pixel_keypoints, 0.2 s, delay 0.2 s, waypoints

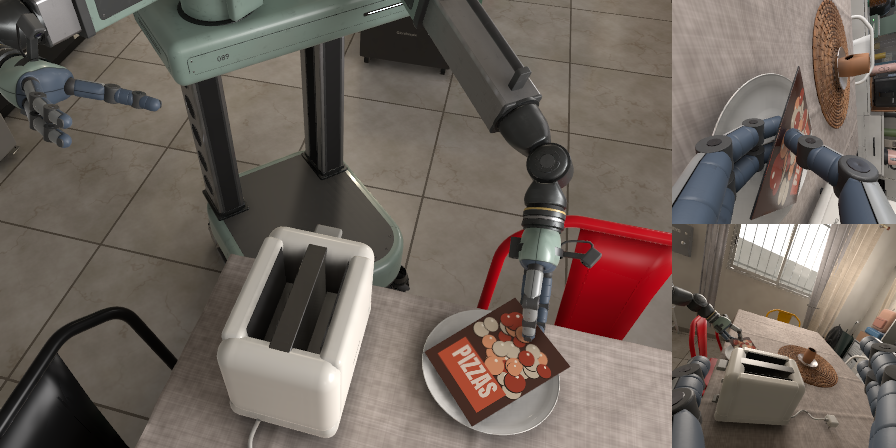R -274 -131 694, 89 39 -25, -39 37 -84, 126, tips 0 -75 146, 12 74 147, -12 74 147. L 280 154 839, -17 98 -12, -38 -18 -91, 0, tips 0 8 145, 12 -7 147, -12 -7 147. Camera 803, 0 -65 -76

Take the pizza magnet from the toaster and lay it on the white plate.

R197287500 L704543511691663511691662517t500493497i500508497m500507497
